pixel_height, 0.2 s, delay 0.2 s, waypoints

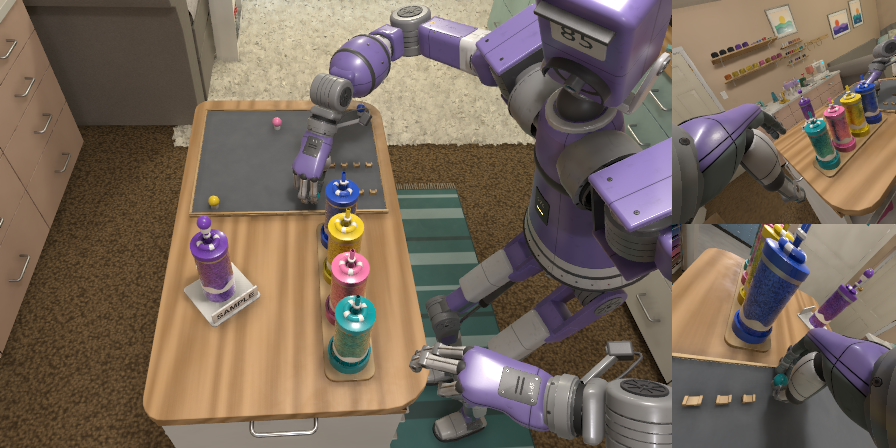R -9 813 771, 0 100 0, -40 0 -91, 18, tips 15 29 125, 24 62 126, 6 63 126, -10 40 66. L 183 625 270, -29 91 30, 89 38 -27, 85, tips 15 4 124, 24 -97 125, 7 -97 125, -10 -40 66. Base. Camera 849, 4 76 64, 100 -5 0

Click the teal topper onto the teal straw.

R314192036500500500483t501513496i499494498m500496498r500500497 L452376224500500500501t500500500i500500500m500500500r500500500 B500500500
